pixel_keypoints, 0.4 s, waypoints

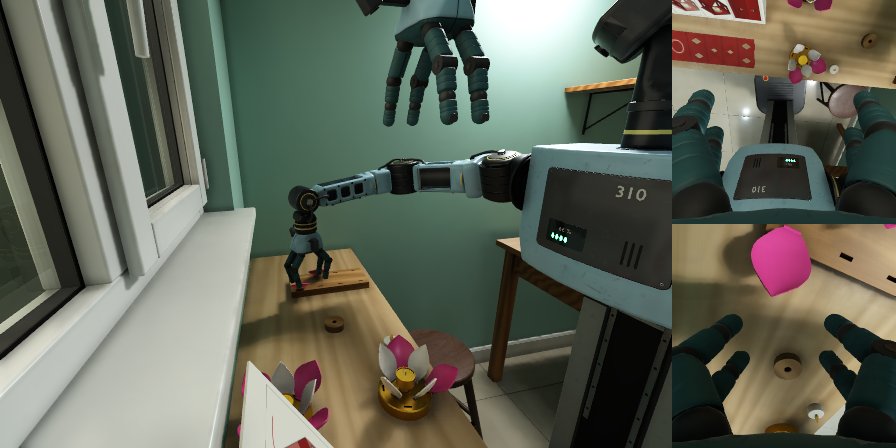R -75 147 867, 4 96 29, 83 -19 53, 67, tips 19 -42 131, 19 41 131, -19 41 131, -19 -41 131. L 110 -132 369, 3 95 30, -29 -28 92, 112, tips 19 66 131, 19 -66 131, -19 -66 131, -19 66 131. Base. Camera 498, -3 -95 -30

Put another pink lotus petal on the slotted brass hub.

R461517540449577557478572524t500500499i500500500m500500500r500500500 L597159500564338500627329500 B500500500
